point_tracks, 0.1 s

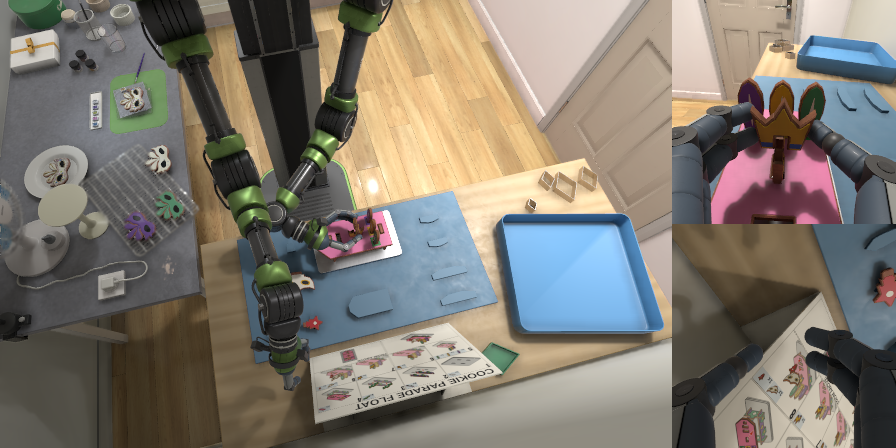R -90 349 934, 16 58 80, 17 -81 56, 36, tips 0 -27 146, 12 26 147, -12 26 147. L 54 14 1120, 94 -14 31, 25 90 -35, 41, tips 0 28 145, 12 -32 147, -12 -28 146. Base. Camera 1172, -1 -39 -92
0: (285.1, 351.2, 0.838)
1: (295.3, 378.7, 0.919)
2: (300.5, 355.1, 0.950)
3: (0.000, -0.027, 0.146)
4: (0.012, 0.026, 0.147)
5: (-0.012, 0.026, 0.147)
10: (314.2, 233.8, 1.083)
11: (356.5, 237.3, 1.110)
12: (350.9, 218.2, 1.131)
13: (0.000, 0.028, 0.145)
14: (0.012, -0.032, 0.147)
15: (-0.012, -0.028, 0.146)
base: (0.000, 0.000, 0.000)

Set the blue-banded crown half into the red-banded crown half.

0: (285.1, 351.3, 0.838)
1: (295.3, 378.7, 0.919)
2: (300.5, 355.2, 0.950)
10: (314.5, 234.6, 1.089)
11: (355.9, 235.7, 1.118)
12: (351.7, 221.3, 1.134)
13: (0.000, 0.024, 0.145)
14: (0.012, -0.029, 0.146)
15: (-0.012, -0.025, 0.145)
